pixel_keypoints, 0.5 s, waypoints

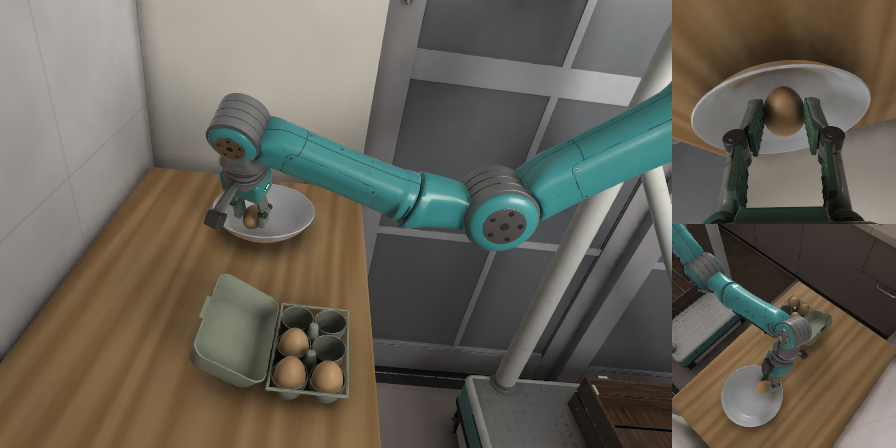R -155 -18 830, -9 50 86, -92 -37 12, 35. Camera 528, 12 -82 -55

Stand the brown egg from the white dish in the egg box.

R475412401451504372432470378
